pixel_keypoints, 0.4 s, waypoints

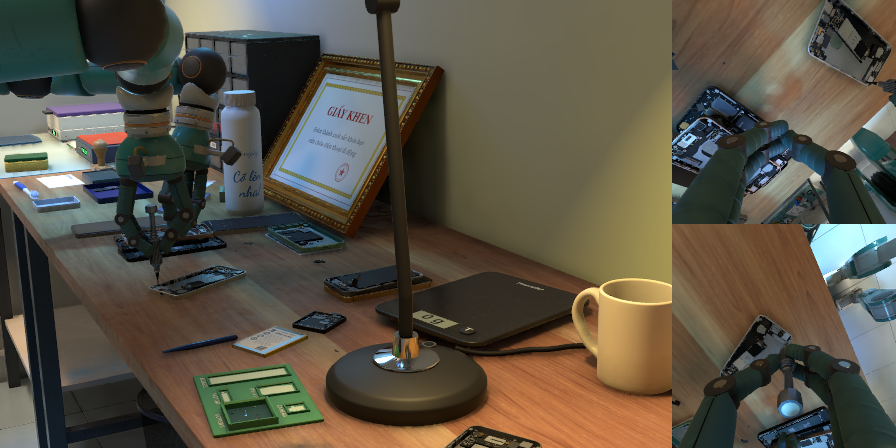R -240 25 1244, 3 97 24, -100 3 0, 4, tips 0 -11 145, 12 10 146, -12 11 146. L -242 1 1399, -17 98 0, -34 -6 -94, 0, tips 0 5 145, 12 -3 147, -12 -5 146. Base. Camera 391, -2 -97 -25

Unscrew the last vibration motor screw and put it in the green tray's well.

R314396499329528500314528500t500521489i500486494m500481491 L354383500t500498500i500502499m500501499 B500500500
